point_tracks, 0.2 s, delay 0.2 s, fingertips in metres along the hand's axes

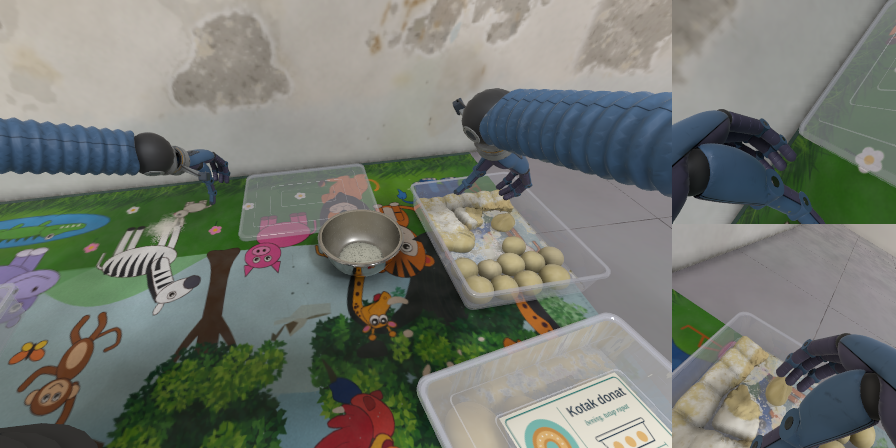R 325 -80 726, -10 53 85, 99 -5 15, 88, tips 15 -9 144, 23 94 142, 6 94 142, -11 94 138. L -325 -96 886, 9 59 80, -21 80 -56, 62, tips 15 -3 143, 23 -79 142, 6 -80 143, -10 -80 138. Camera 572, -5 -74 -67
0: (509.7, 149.1, 0.624)
1: (457.5, 188.2, 0.718)
2: (501.8, 186.8, 0.733)
3 thumb: (0.015, -0.009, 0.144)
4 index: (0.023, 0.094, 0.142)
5 middle: (0.006, 0.094, 0.142)
6 ring: (-0.011, 0.094, 0.138)
10: (197.6, 154.9, 0.789)
11: (210.2, 199.4, 0.863)
12: (222.7, 177.3, 0.909)
13 thumb: (0.015, -0.003, 0.143)
14 index: (0.023, -0.079, 0.142)
15 middle: (0.006, -0.080, 0.143)
16 ring: (-0.010, -0.080, 0.138)

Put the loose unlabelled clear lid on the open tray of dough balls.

0: (456.6, 139.6, 0.652)
1: (407.2, 181.1, 0.737)
2: (462.4, 180.6, 0.759)
3 thumb: (0.015, -0.027, 0.139)
4 index: (0.023, 0.110, 0.143)
5 middle: (0.006, 0.110, 0.142)
6 ring: (-0.011, 0.111, 0.138)
10: (197.4, 154.8, 0.789)
11: (210.1, 199.3, 0.863)
12: (222.5, 177.3, 0.909)
14 index: (0.023, -0.080, 0.142)
16 ring: (-0.010, -0.081, 0.138)
